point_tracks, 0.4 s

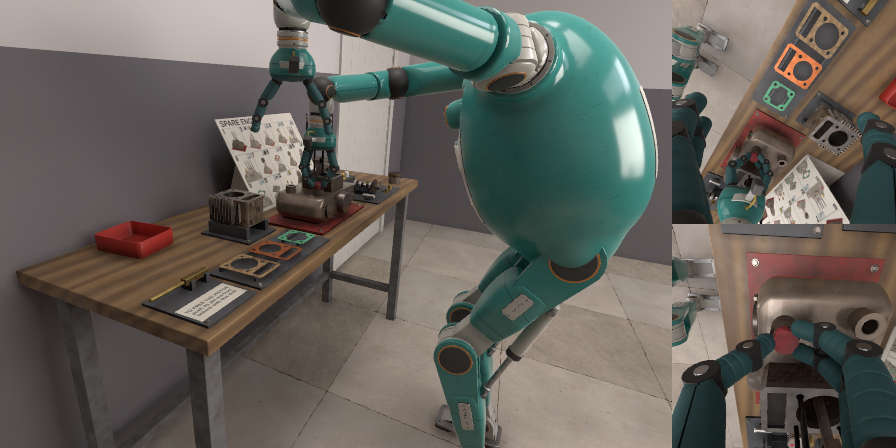R -48 -116 1103, -4 94 33, -94 -15 30, 13, tips 0 -16 145, 12 14 147, -12 15 146. L -90 -201 829, -4 94 34, -100 -1 -10, 126, tips 0 75 145, 12 -74 147, -12 -74 147. Base. Camera 1063, 4 -94 -33
0: (318.8, 135.8, 1.064)
1: (323.2, 181.1, 1.098)
2: (311.9, 179.7, 1.108)
3: (0.000, -0.016, 0.145)
4: (0.012, 0.014, 0.147)
5: (-0.012, 0.015, 0.146)
10: (291.5, 62.4, 0.789)
11: (255.2, 124.1, 0.822)
12: (326.8, 126.3, 0.836)
13: (0.000, 0.075, 0.145)
14: (0.012, -0.074, 0.147)
15: (-0.012, -0.074, 0.147)
base: (0.000, 0.000, 0.000)

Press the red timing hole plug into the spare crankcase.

0: (318.8, 137.4, 1.066)
1: (321.1, 182.2, 1.102)
2: (314.3, 181.4, 1.108)
3: (0.000, -0.001, 0.139)
4: (0.012, 0.002, 0.142)
5: (-0.012, 0.003, 0.142)
10: (291.0, 62.5, 0.789)
11: (254.8, 124.2, 0.823)
12: (326.4, 126.3, 0.837)
